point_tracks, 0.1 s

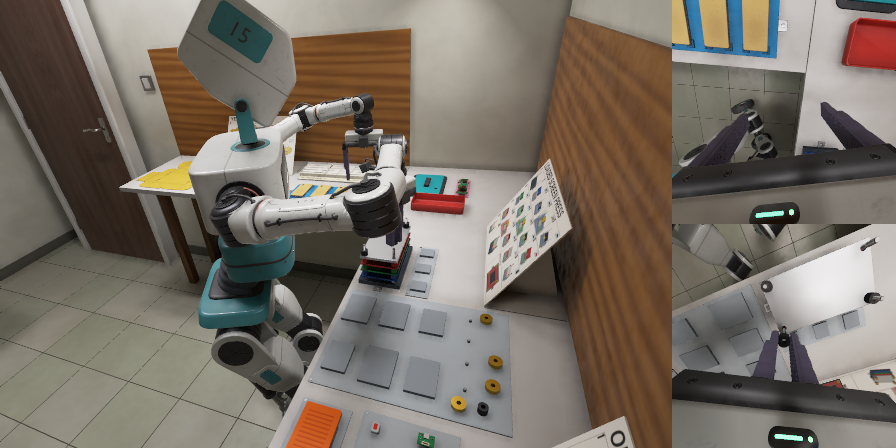R 158 41 1006, 10 86 50, 76 -39 53, 19. L 111 -177 1356, 9 86 50, 99 -1 -16, 122. Base. Camera 1516, -9 -86 -50
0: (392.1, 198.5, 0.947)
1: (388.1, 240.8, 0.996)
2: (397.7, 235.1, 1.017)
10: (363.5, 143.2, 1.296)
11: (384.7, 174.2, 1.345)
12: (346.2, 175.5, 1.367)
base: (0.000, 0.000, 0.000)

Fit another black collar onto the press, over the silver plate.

0: (391.7, 202.1, 0.952)
1: (389.0, 243.0, 1.005)
2: (395.8, 238.8, 1.020)
10: (363.6, 143.3, 1.296)
11: (384.8, 174.2, 1.344)
12: (346.2, 175.6, 1.367)
